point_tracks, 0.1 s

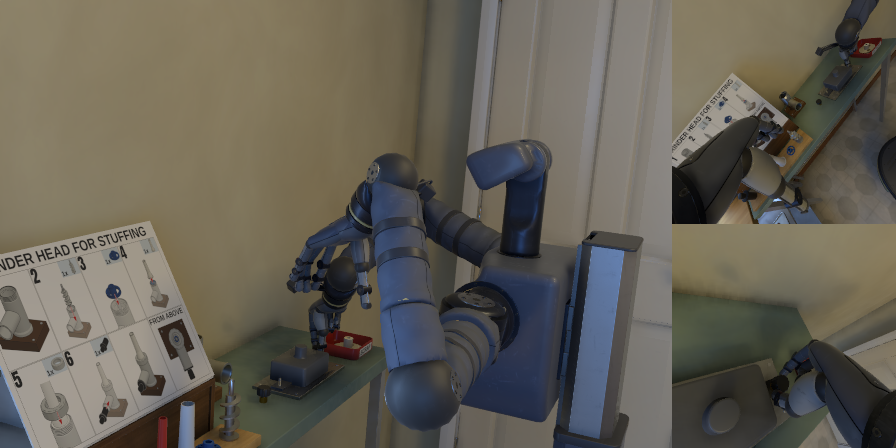R -40 274 1886, -6 98 18, -29 -19 94, 10, tips 15 29 124, 16 64 125, 6 44 64, -10 41 57, -22 41 52. L 3 106 1321, -7 98 19, 71 18 -68, 96, tips 15 12 123, 21 -106 124, 4 -106 125, -13 -107 122, -28 -104 102. Base. Camera 669, 7 -98 -19
0: (320.3, 294.1, 1.864)
1: (318.9, 348.6, 1.872)
2: (315.3, 344.1, 1.900)
3: (0.015, 0.029, 0.124)
4: (0.016, 0.064, 0.125)
5: (0.006, 0.044, 0.064)
6: (-0.010, 0.041, 0.057)
7: (-0.022, 0.041, 0.052)
10: (342.6, 215.6, 1.299)
11: (364.6, 300.3, 1.282)
12: (311.5, 282.8, 1.361)
13: (0.015, 0.012, 0.123)
14: (0.021, -0.106, 0.124)
15: (0.004, -0.106, 0.125)
16: (-0.013, -0.107, 0.122)
17: (-0.028, -0.104, 0.102)
base: (0.000, 0.000, 0.000)

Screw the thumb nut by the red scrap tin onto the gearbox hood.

0: (320.6, 293.8, 1.863)
1: (318.6, 347.5, 1.876)
2: (316.2, 344.6, 1.895)
3: (0.017, 0.043, 0.120)
4: (0.018, 0.050, 0.121)
5: (0.006, 0.044, 0.063)
6: (-0.010, 0.042, 0.056)
7: (-0.022, 0.042, 0.051)
10: (342.9, 215.7, 1.298)
11: (364.9, 300.5, 1.281)
12: (311.8, 282.9, 1.360)
